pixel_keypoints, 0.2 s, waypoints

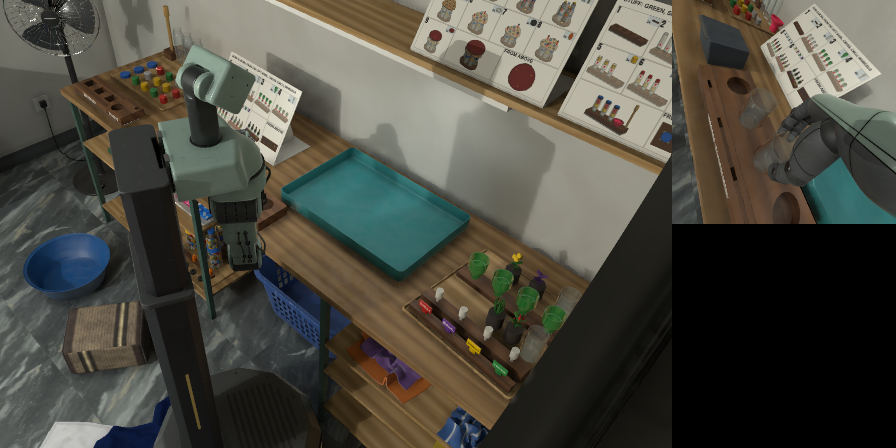R -316 -167 2079, -3 73 68, 8 -67 73, 51, tips 19 20 149, 31 89 150, 8 90 150, -13 52 67. Base. Camera 1400, 3 -74 -68

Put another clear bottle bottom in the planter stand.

R405384500406437498410416502t500498500i500502500m500502500r500500500 B500500499
